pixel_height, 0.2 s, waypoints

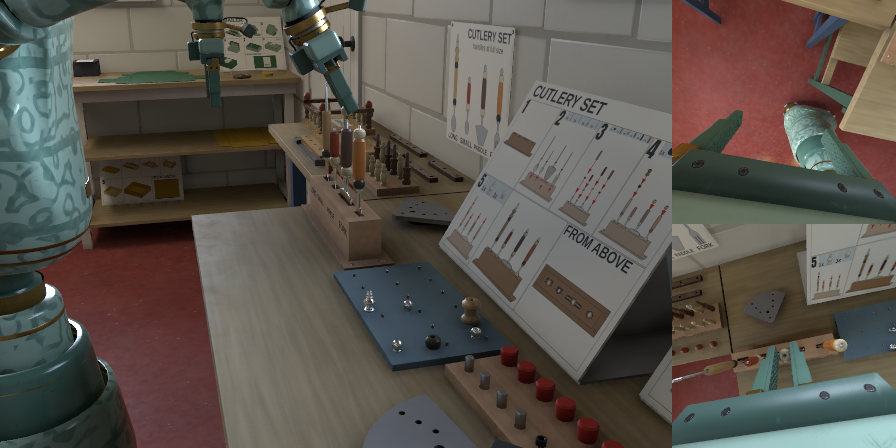R 18 173 1081, 45 89 11, 25 0 -97, 17. L -260 212 1430, 0 100 0, 24 0 -97, 110. Base. Camera 402, 0 33 94, 100 1 0

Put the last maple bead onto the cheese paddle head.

R347105225500500500483 B500500500
